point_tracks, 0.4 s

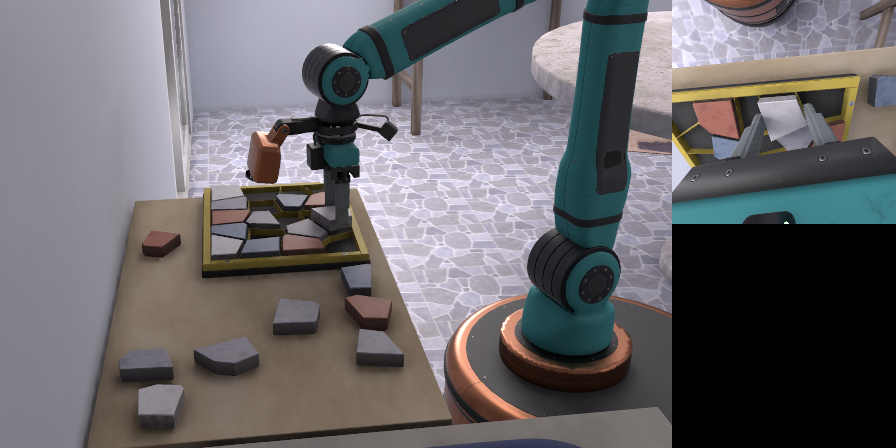R 1 -25 1433, 1 91 41, 27 40 -88, 55. Camera 1423, -1 -91 -41
0: (334.8, 138.3, 1.384)
1: (329.5, 199.5, 1.466)
2: (341.8, 216.8, 1.401)

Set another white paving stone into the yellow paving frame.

0: (334.6, 148.4, 1.392)
1: (329.6, 209.2, 1.473)
2: (341.3, 225.9, 1.411)
